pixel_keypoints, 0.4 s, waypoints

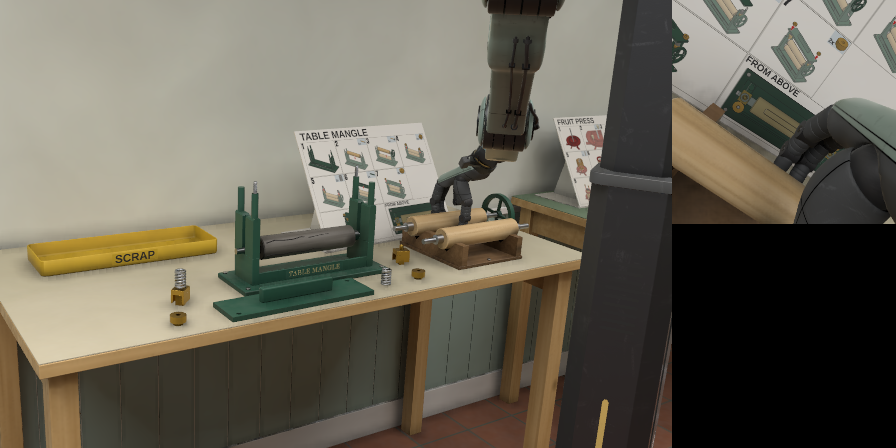R 285 -9 1941, -5 96 27, -54 -25 80, 57, tips 20 17 148, 31 93 150, 8 94 150, -13 50 72. Base. Camera 558, 5 -96 -27

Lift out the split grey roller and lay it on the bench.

R618422500626500498602487502t500495500i500506500m500506500r500499508 B500500500
